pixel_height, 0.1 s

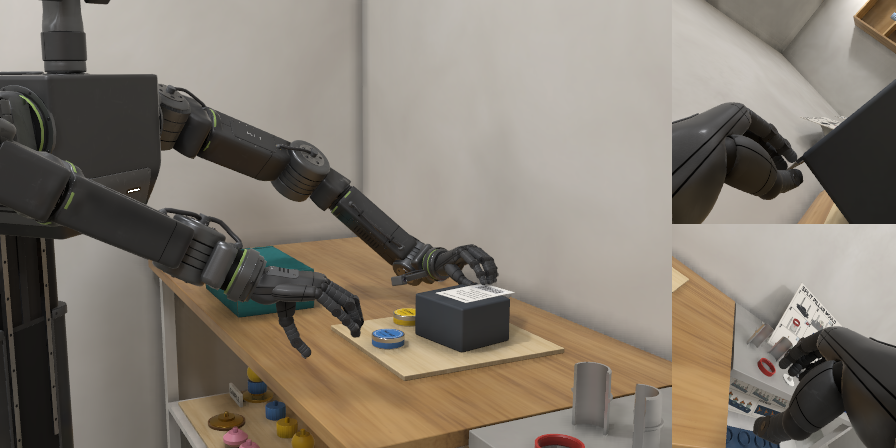R -12 324 981, 44 90 3, 90 -44 5, 53, tips 13 6 104, 17 72 105, 3 73 105, -11 73 102, -23 75 92. L 256 378 1439, 50 47 -73, -27 88 39, 7, tips 13 -29 104, 17 -48 105, 3 -47 105, -10 -46 102, -23 -47 92. Base. Camera 464, 0 18 98, 100 1 0

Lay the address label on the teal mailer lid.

R328336140500500500499t500499500i500500500m500500500r500500500l500500500 L481274101500500500493t500496500i500504500m500505500r500504500l500502500 B500500500
